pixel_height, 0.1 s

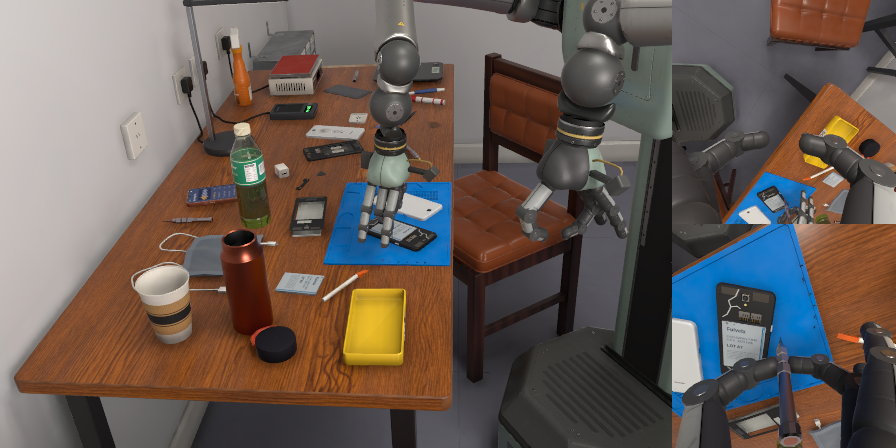R 49 694 1228, -5 100 2, -44 0 -90, 5, tips 0 -13 129, 23 81 144, 0 10 131, -23 81 144. L 266 553 884, -17 98 -8, -91 -18 -37, 26, tips 0 23 129, 23 -102 129, 0 -21 131, -23 -102 129. Base. Camera 770, -4 49 87, 100 8 0

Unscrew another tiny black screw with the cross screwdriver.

R397209076501526499495t500521483i500501500m500467469r500501500 L552238217500500500501t500501500i500500500m500500500 B500500500
